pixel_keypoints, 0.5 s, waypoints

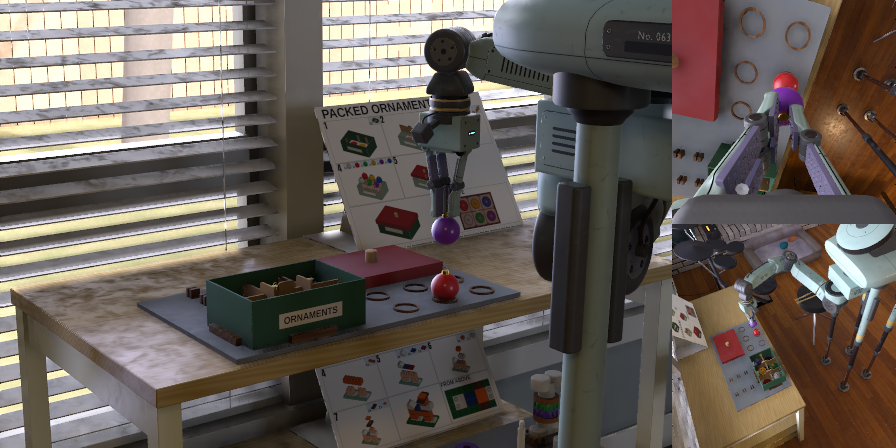R 177 -29 1777, 0 97 24, 75 16 -64, 10. Base. Camera 558, 0 -97 -24

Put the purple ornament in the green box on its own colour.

R503385438499501439508506438 B500500500
